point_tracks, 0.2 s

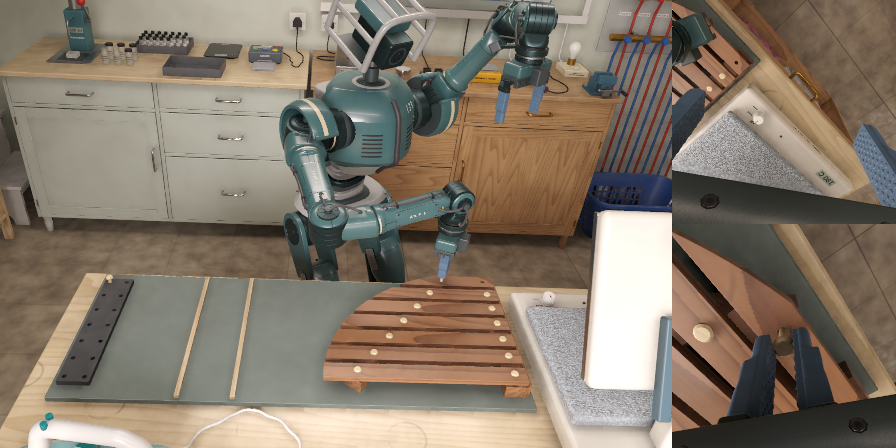R 263 114 1434, -6 83 55, 37 -50 79, 15. L 416 -256 1343, -5 84 54, 81 -29 52, 110. Base. Camera 952, 5 -83 -55
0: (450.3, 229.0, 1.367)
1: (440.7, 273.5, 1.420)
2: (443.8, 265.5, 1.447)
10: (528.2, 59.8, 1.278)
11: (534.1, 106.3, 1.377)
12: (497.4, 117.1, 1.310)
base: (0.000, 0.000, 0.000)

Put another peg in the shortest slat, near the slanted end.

0: (450.4, 230.1, 1.368)
1: (441.4, 272.8, 1.427)
2: (443.2, 268.3, 1.443)
